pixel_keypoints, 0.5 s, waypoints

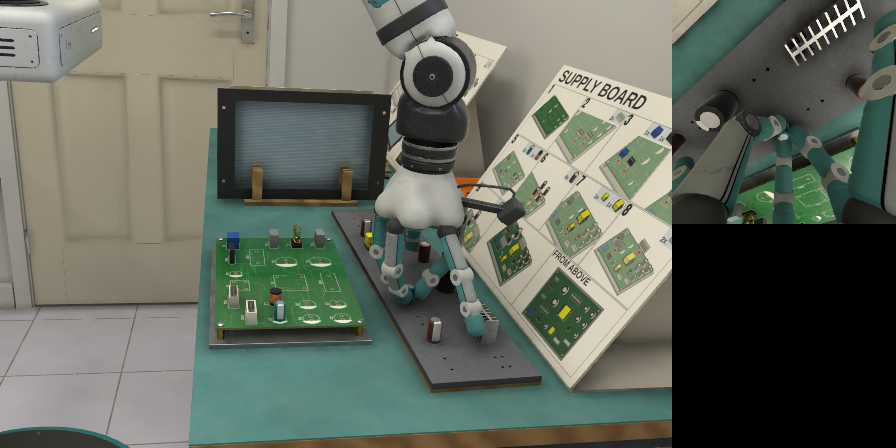R 88 76 777, -7 93 36, -98 1 -22, 7, tips 0 -10 146, 107 -34 134, 7 9 147, -8 10 146, -108 -35 134. Base. Camera 376, 7 -93 -36

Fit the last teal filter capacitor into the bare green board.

R559398487555545491542550484t500513492i489503508m491489491r508489492l511504508
